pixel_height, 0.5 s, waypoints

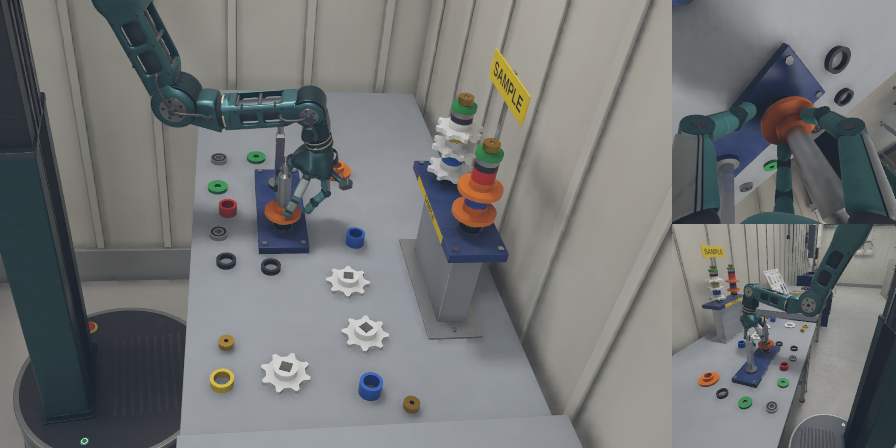R -18 914 1217, -37 92 -14, -85 -40 -34, 56, tips 0 -46 153, 27 16 154, -27 16 154. Base. Camera 995, 5 62 78, 100 -9 0

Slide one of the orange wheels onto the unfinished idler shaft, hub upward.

R291195103500500500507t500495500i503502500m496502500 B500500500
